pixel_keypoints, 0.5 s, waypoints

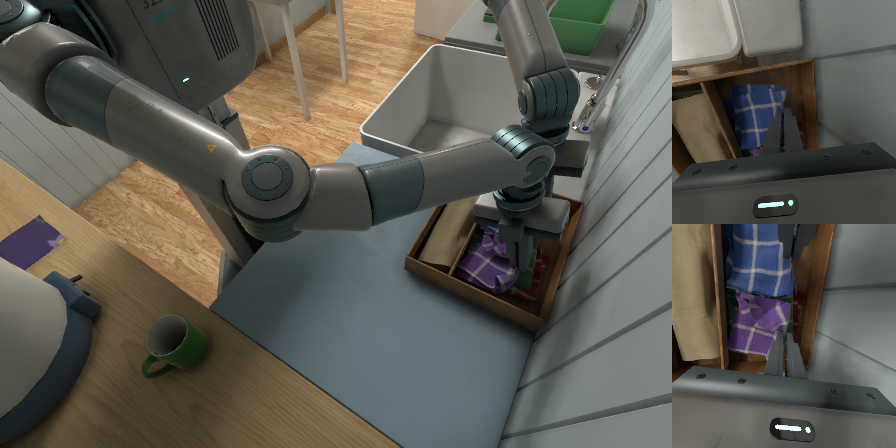R 349 72 637, 38 64 67, 73 23 -64, 4. L 428 -24 706, 32 71 62, 75 21 -63, 3. Base. Camera 669, -11 -58 -81

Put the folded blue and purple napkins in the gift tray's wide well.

R686513510677565514694574507 L706430524707498525698495519 B500500500
